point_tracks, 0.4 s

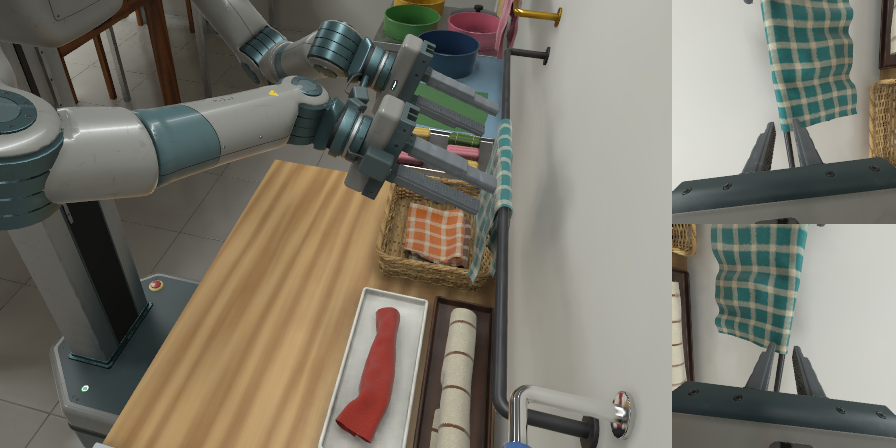R 186 -40 681, 91 41 5, 33 -65 -68, 31. L 234 -168 824, 91 40 5, -32 65 69, 31. Base. Camera 1616, 3 -74 -67
0: (394.2, 154.6, 0.675)
1: (467.3, 205.7, 0.698)
2: (487.3, 179.0, 0.664)
10: (414.0, 85.6, 0.818)
11: (474.3, 129.5, 0.842)
12: (490.9, 104.2, 0.807)
base: (0.000, 0.000, 0.000)

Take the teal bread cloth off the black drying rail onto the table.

0: (401.0, 157.3, 0.676)
1: (473.6, 208.3, 0.700)
2: (494.0, 181.8, 0.665)
10: (419.6, 87.6, 0.822)
11: (479.5, 131.2, 0.846)
12: (496.3, 106.2, 0.811)
